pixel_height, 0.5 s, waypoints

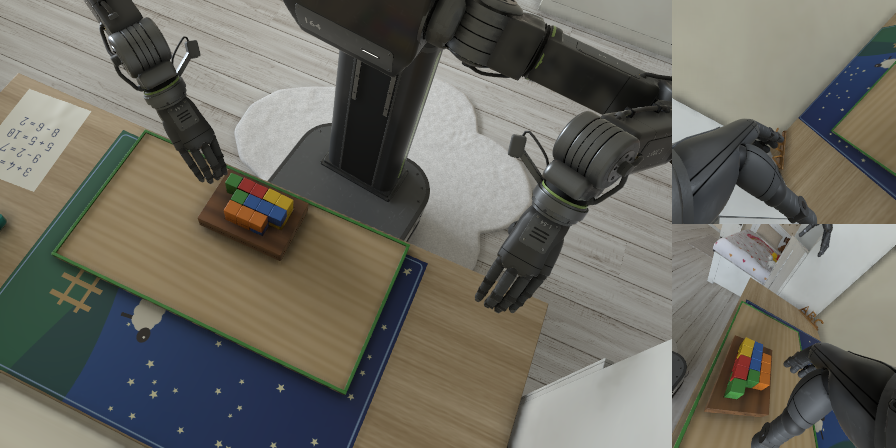R -164 831 536, 2 100 1, 65 0 -76, 81, tips 13 -10 103, 18 88 105, 3 88 105, -11 88 102, -23 87 86. L 269 696 284, 0 100 0, 53 0 85, 81, tips 13 10 103, 18 -89 104, 3 -90 105, -11 -90 102, -24 -88 86. Base. Camera 1006, 6 90 44, 100 -7 0

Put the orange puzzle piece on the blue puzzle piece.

R199145182499506502500t500500500i500500500r500500500l500500500 L498268309500500500500 B500500500
